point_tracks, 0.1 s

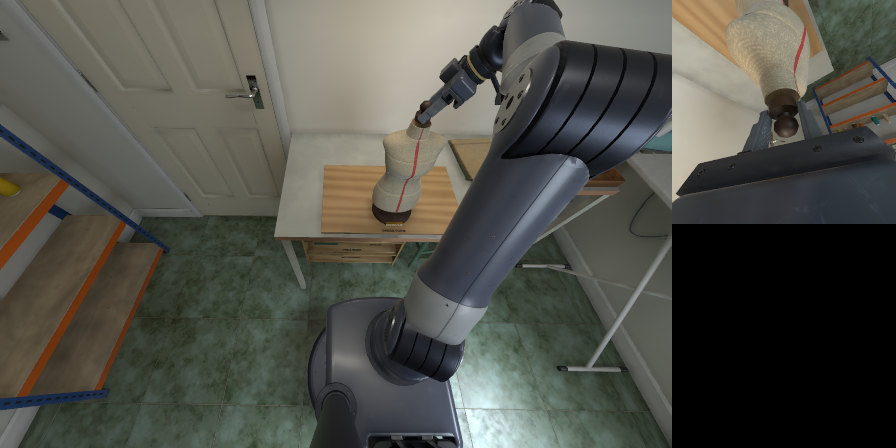R 226 -282 587, -48 30 82, -36 79 -50, 39. Base. Camera 782, 0 -53 -85
0: (470.3, 71.5, 0.488)
1: (426.6, 105.1, 0.602)
2: (422.7, 117.9, 0.573)
base: (0.000, 0.000, 0.000)

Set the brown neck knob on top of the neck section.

0: (469.4, 73.2, 0.491)
1: (425.8, 107.3, 0.602)
2: (422.4, 118.1, 0.577)
